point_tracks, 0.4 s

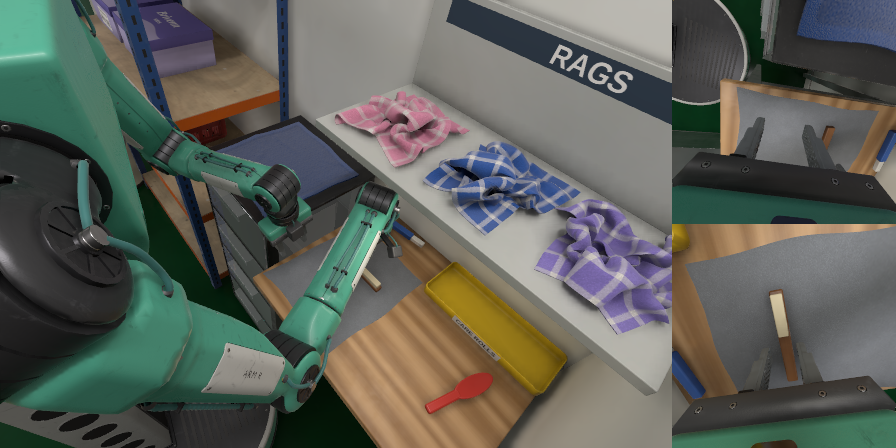R 67 88 884, -9 65 76, -77 44 -47, 34. L -106 48 841, 4 56 83, 76 -55 34, 52. Base. Camera 1575, 9 -65 -76
0: (369.2, 227.6, 0.793)
1: (369.0, 252.4, 0.896)
2: (353.5, 262.7, 0.871)
10: (283.3, 213.8, 0.741)
11: (303.1, 234.4, 0.853)
12: (279.2, 251.2, 0.829)
base: (0.000, 0.000, 0.000)

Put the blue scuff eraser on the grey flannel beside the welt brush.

0: (369.0, 227.8, 0.794)
1: (368.8, 252.6, 0.897)
2: (353.4, 262.9, 0.872)
10: (283.3, 218.9, 0.755)
11: (302.8, 238.5, 0.866)
12: (279.3, 255.1, 0.842)
